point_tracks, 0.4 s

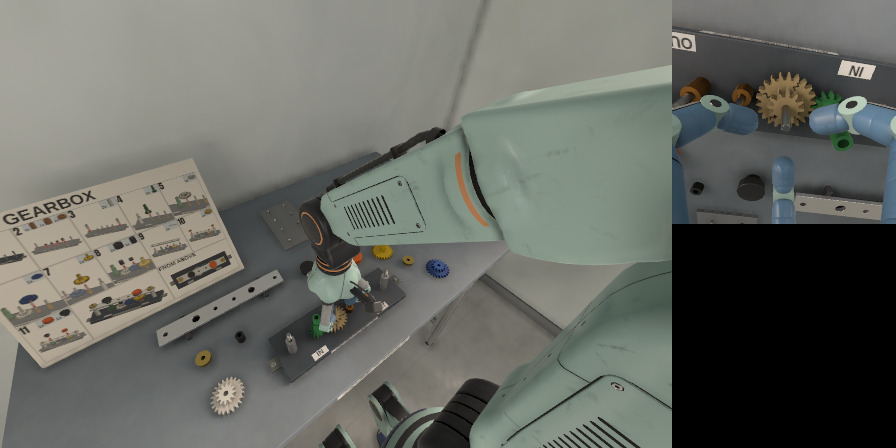R -3 171 533, 1 72 69, -97 18 -18, 42, tips 0 -29 132, 25 14 132, -25 14 132. Base. Camera 569, 0 -72 -69
0: (333.2, 271.3, 0.450)
1: (348.0, 301.7, 0.539)
2: (319.3, 309.0, 0.527)
3: (0.000, -0.029, 0.132)
4: (0.025, 0.014, 0.132)
5: (-0.025, 0.014, 0.132)
base: (0.000, 0.000, 0.000)

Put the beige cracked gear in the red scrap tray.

0: (333.0, 281.2, 0.470)
1: (346.8, 309.2, 0.559)
2: (319.0, 316.2, 0.547)
4: (0.024, 0.014, 0.132)
5: (-0.026, 0.014, 0.132)
